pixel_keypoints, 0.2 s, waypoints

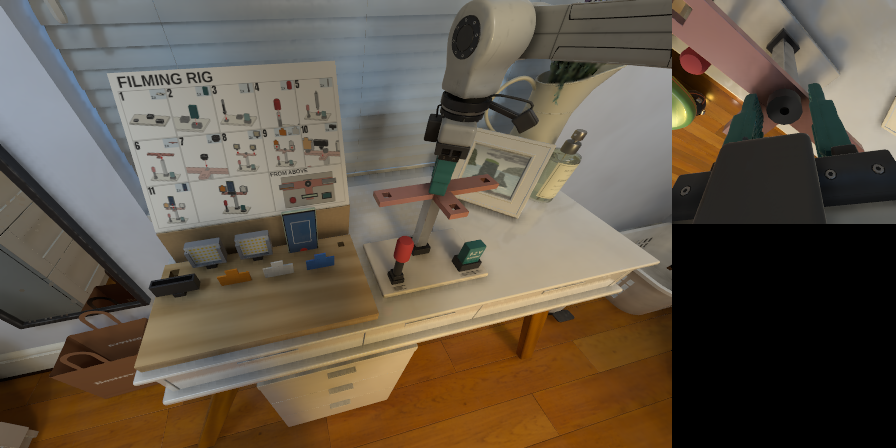R 196 -84 490, 1 72 70, 35 -65 67, 45. Base. Head 4 44. Camera 1254, 0 -72 -70

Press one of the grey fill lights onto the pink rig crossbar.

R622337500600447500603420500 B500500500 E500500
